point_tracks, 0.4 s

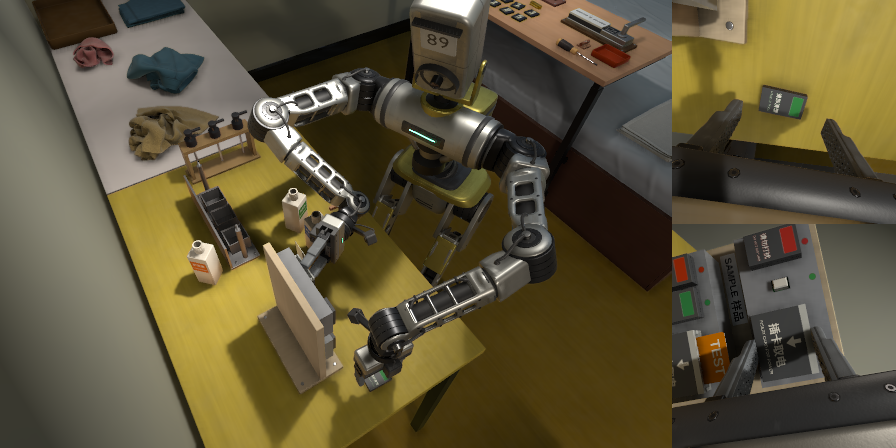R -60 100 923, -50 68 -53, 0 -62 -79, 57. L 95 317 940, 0 62 79, 89 -36 29, 86. Base. Camera 995, 0 -62 -79
0: (334.7, 231.0, 0.987)
1: (307.7, 279.1, 0.953)
2: (305.8, 260.0, 0.892)
10: (383.4, 347.0, 0.846)
11: (399.0, 357.5, 0.956)
12: (357.2, 380.1, 0.925)
base: (0.000, 0.000, 0.000)

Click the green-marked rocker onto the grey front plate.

0: (329.2, 235.1, 0.979)
1: (301.5, 282.6, 0.942)
2: (299.3, 266.1, 0.889)
10: (381.4, 355.0, 0.872)
11: (396.9, 364.1, 0.982)
12: (356.1, 386.3, 0.952)
